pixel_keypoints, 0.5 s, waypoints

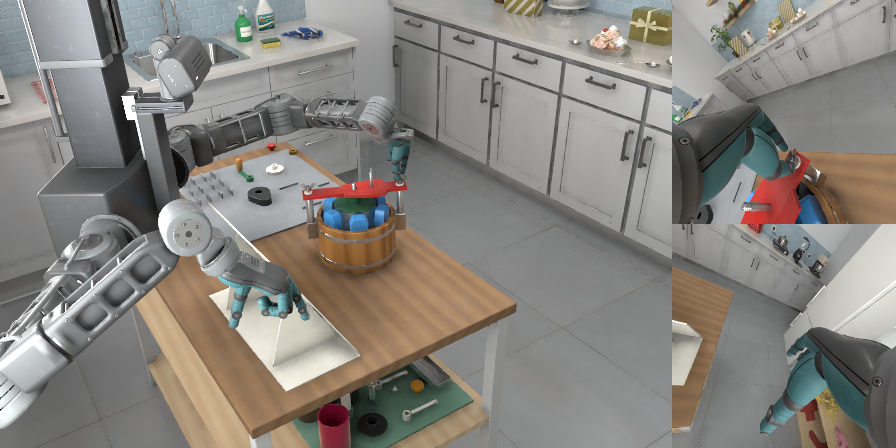R -109 154 1104, 5 86 51, 99 -9 5, 72, tips 15 -12 123, 16 105 124, 7 44 75, -10 40 66. L 168 -136 1765, 5 86 51, -44 48 -76, 9, tips 15 -30 125, 15 -64 126, 6 -44 74, -10 -40 66. Base. Camera 1035, -6 -86 -51

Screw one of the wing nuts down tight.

R425548500407642500459634500t500500500i500500500m500500500r500500499 L562363503560429506565424500t500500500i501500500m500500500r500500500 B500500500
